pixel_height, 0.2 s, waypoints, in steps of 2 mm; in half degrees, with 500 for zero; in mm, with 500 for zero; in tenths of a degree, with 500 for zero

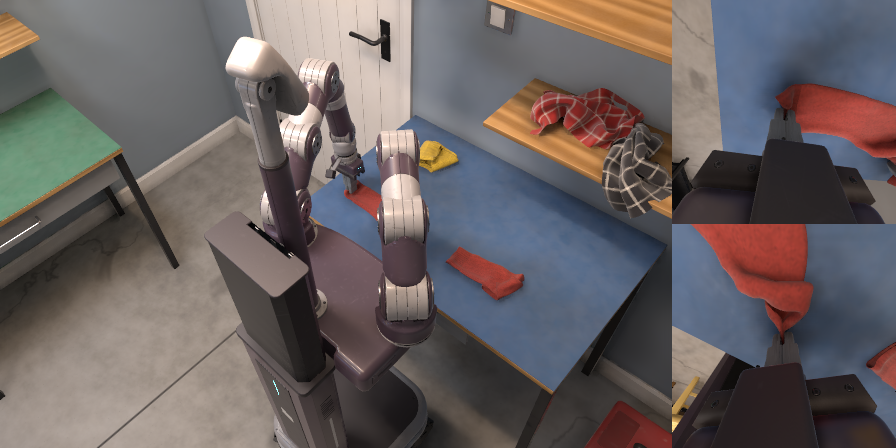R 58 1284 1008, 0 100 -2, 100 0 8, 4. L -69 1281 1235, 4 100 -3, 73 -5 -68, 4. Base. Camera 2066, -7 76 65, 100 9 0

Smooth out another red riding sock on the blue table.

R396239392500500500496 L350186393500500500498
